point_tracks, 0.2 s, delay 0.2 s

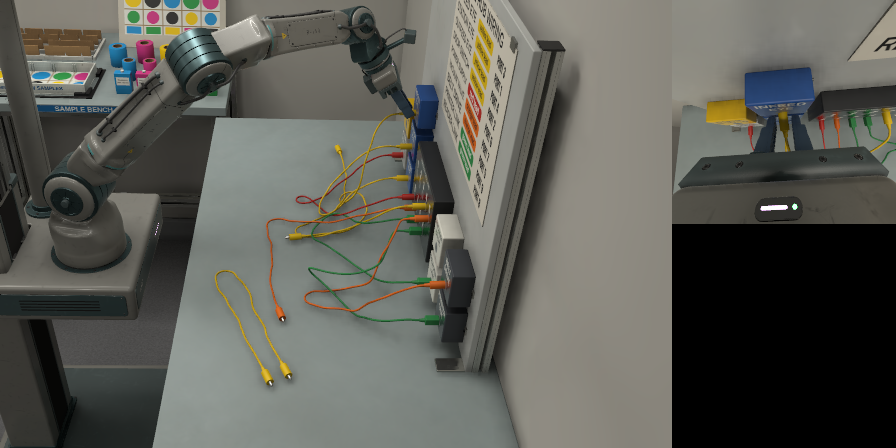R 155 -251 1608, 53 68 51, 4 58 -81, 22. Base. Camera 968, 4 -81 -59
0: (378.5, 64.6, 1.547)
1: (405.0, 103.5, 1.625)
2: (407.3, 112.2, 1.591)
base: (0.000, 0.000, 0.000)

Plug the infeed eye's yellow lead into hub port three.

0: (378.4, 64.6, 1.547)
1: (405.6, 105.8, 1.616)
2: (406.6, 109.9, 1.600)
